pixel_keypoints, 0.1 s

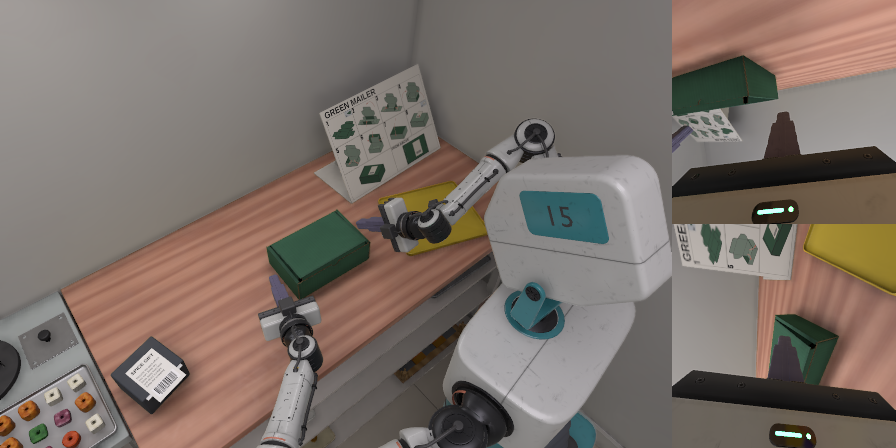R 72 -1 1316, -58 -2 81, 36 89 28, 0. L -150 141 1197, -34 -48 81, -93 28 -23, 0. Base. Camera 1108, 0 -67 -74

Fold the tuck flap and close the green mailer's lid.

R561507514528494509531504510 L462614523443578523450575524 B500500500
